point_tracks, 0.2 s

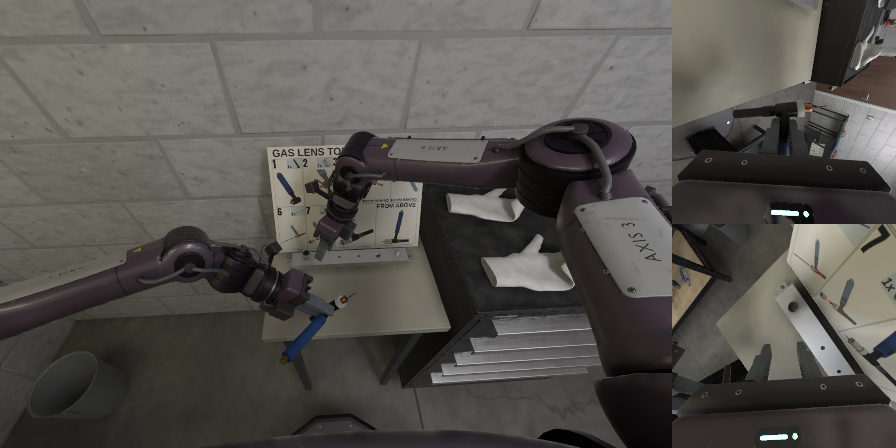R -30 67 670, -31 73 61, 45 -45 77, 36. L -23 181 547, 77 49 41, 63 -50 -59, 13. Base. Camera 652, 0 -66 -75
0: (338.0, 214.0, 0.597)
1: (317.7, 255.7, 0.649)
2: (328.4, 243.9, 0.692)
10: (273.8, 287.5, 0.498)
11: (328.7, 307.9, 0.538)
12: (319.1, 312.6, 0.557)
base: (0.000, 0.000, 0.000)

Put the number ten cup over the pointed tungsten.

0: (313.4, 212.4, 0.614)
1: (308.5, 253.7, 0.678)
2: (313.2, 237.8, 0.718)
10: (273.5, 289.1, 0.495)
11: (327.1, 310.0, 0.538)
12: (321.1, 313.3, 0.550)
